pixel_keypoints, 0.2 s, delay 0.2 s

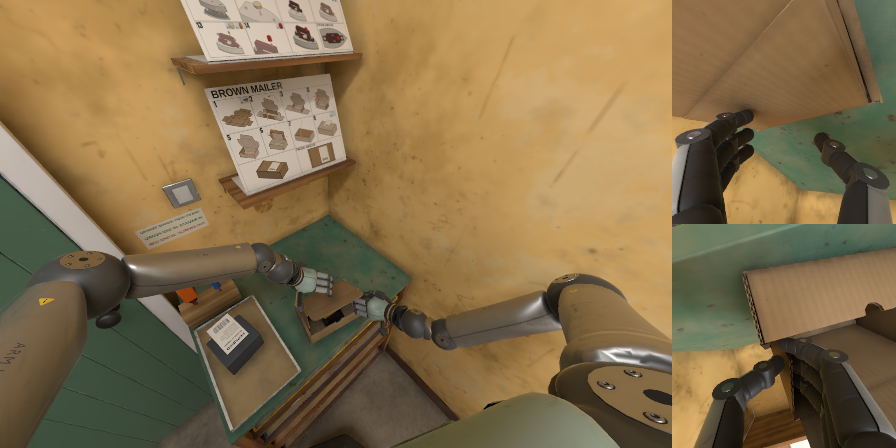R 71 260 806, -65 -9 75, -75 26 -61, 0, tips 0 -8 143, 23 3 145, 0 9 147, -23 7 146. L -64 225 790, 39 45 80, -92 15 36, 69, tips 0 45 145, 23 -43 146, 0 -43 147, -23 -43 147. Base. Head -16 41. Camera 1657, 0 -75 -66

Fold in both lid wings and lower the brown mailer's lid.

R545624500522603504516609496t500496500i500505500m500504500r500503500 L465586505469598507495597503t500501500i500499500m500499500r500500500 B500500500
